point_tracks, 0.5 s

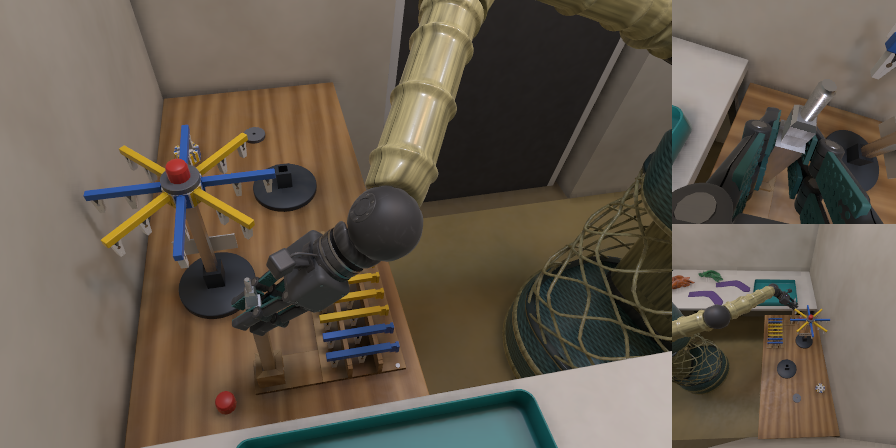R -112 122 627, -73 53 43, -17 -75 64, 19. Base. Camera 1497, 0 -65 -76
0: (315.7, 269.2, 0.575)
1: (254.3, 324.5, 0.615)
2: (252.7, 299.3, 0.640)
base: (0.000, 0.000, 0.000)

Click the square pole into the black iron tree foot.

0: (316.9, 231.0, 0.527)
1: (249.7, 287.1, 0.573)
2: (248.9, 273.9, 0.585)
